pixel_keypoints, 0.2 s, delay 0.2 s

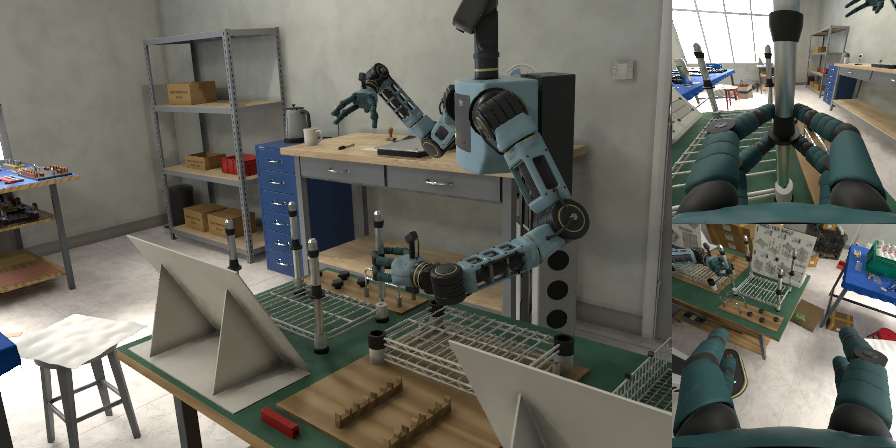R 60 -336 2009, -35 75 -57, -92 -15 37, 112, tips 19 -66 131, 19 66 131, -19 66 131, -19 -66 131. L 105 84 1459, -56 -18 81, 82 -20 53, 13, tips 19 15 130, 19 -15 130, -19 -15 130, -19 14 130. Base. Camera 627, -7 -96 -26

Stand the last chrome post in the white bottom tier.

R530306500 L577575505546555502539558507t500486494i500524488m500521490r500478489 B500500500
